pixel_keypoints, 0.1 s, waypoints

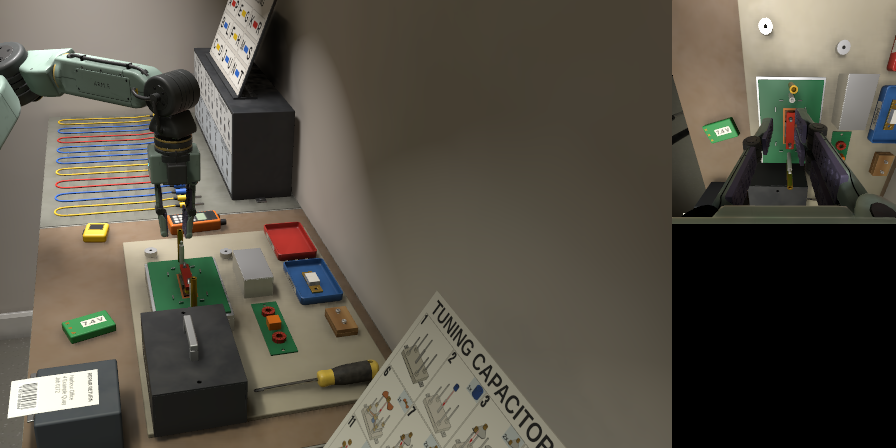R -289 2 1276, -8 89 46, 94 -8 32, 28. Base. Camera 750, 7 -89 -45

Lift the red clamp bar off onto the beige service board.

R349447485336542485364538485 B500500500
